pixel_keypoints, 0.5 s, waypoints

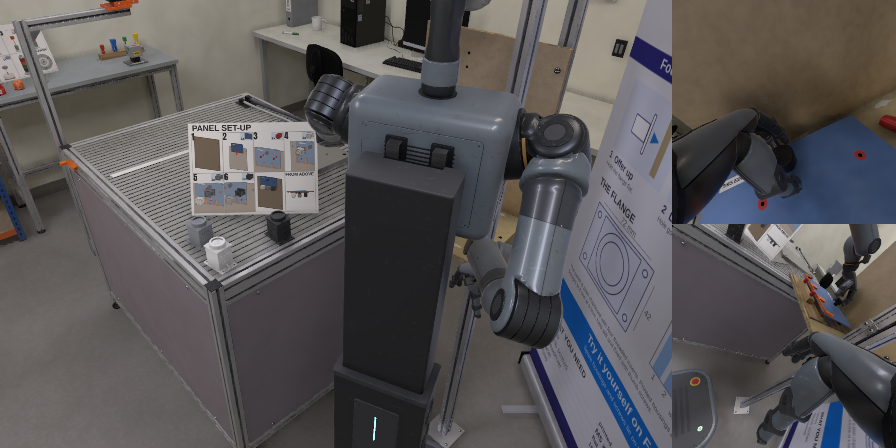R 338 190 1321, 0 83 56, -26 -54 80, 96, tips 17 -13 122, 29 106 123, 6 107 125, -18 107 121. L 317 -163 1755, 22 90 37, -68 42 -61, 51, tips 17 -13 124, 27 -81 125, 6 -80 124, -13 -40 67. Base. Camera 1854, 0 -82 -57

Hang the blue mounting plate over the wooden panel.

R635553500 L585378500586432502595423499t500495500i500505500m500504500r500500500 B500500500
